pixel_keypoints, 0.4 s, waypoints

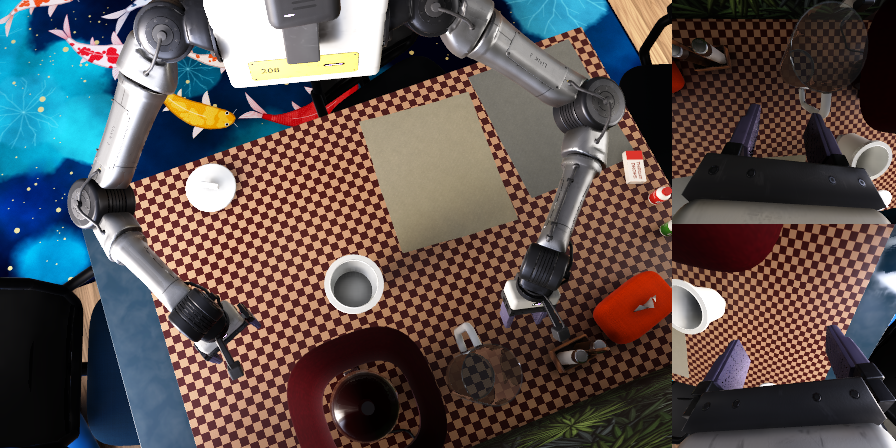R -210 233 1202, 23 41 88, -74 66 -11, 94. L 386 191 1221, 0 65 76, -99 11 -9, 55. Base. Camera 2297, 0 -27 -96

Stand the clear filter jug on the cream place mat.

R373644501418638501376695501 L698585501665637501700630501 B544511447
